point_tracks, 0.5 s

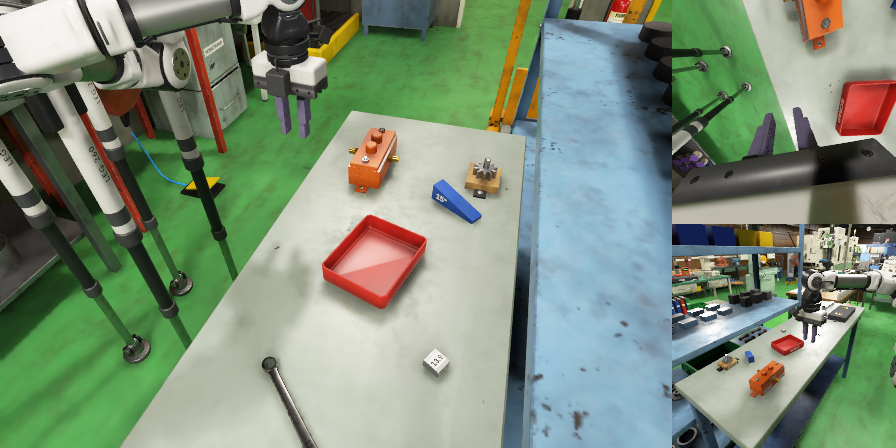R -71 -168 715, 2 73 69, 91 27 -32, 26. Base. Camera 536, -4 -72 -69
0: (287.1, 57.6, 0.633)
1: (282.9, 124.1, 0.722)
2: (305.9, 129.3, 0.707)
base: (0.000, 0.000, 0.000)

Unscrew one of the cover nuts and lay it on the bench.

0: (338.4, 51.0, 0.665)
1: (338.4, 111.6, 0.764)
2: (342.0, 124.0, 0.731)
